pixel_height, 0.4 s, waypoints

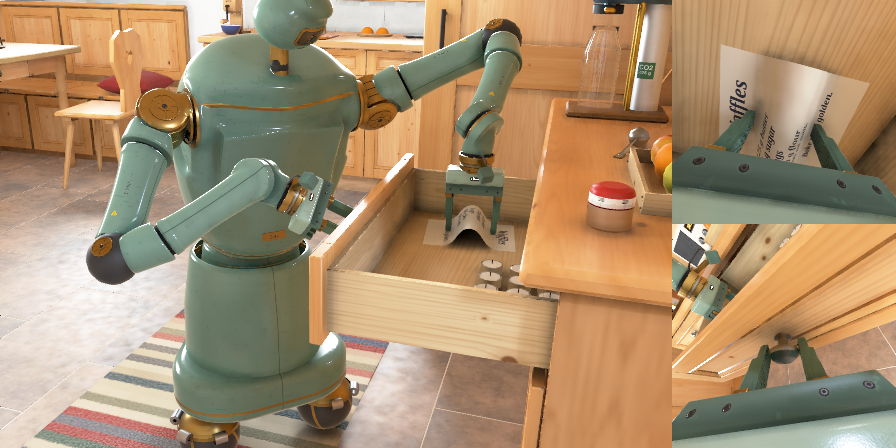R 42 454 1197, 88 47 4, -22 48 -85, 38. L 279 484 1299, 0 100 0, -98 0 21, 78. Camera 503, 0 35 94, 100 -1 0

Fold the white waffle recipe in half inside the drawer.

R355227051501500499490 L471215041500500500480
